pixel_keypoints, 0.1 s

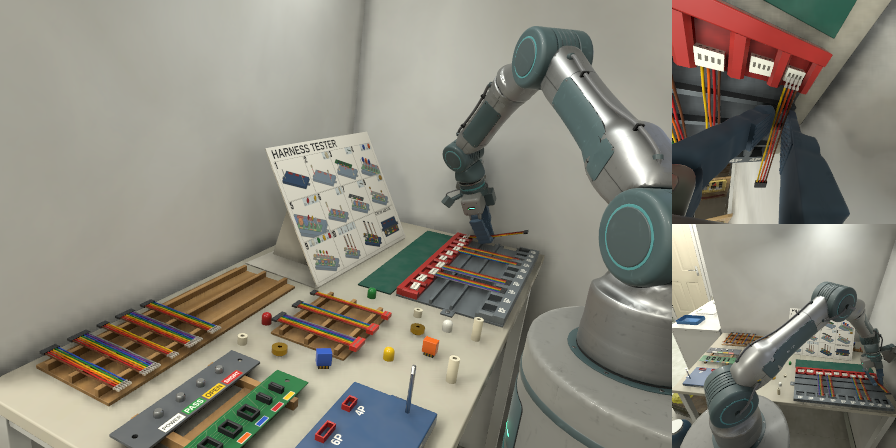R 399 32 1392, 36 83 43, 38 -55 74, 14. Base. Camera 466, 8 -95 -31

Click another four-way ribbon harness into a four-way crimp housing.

R640460498651522500652513496
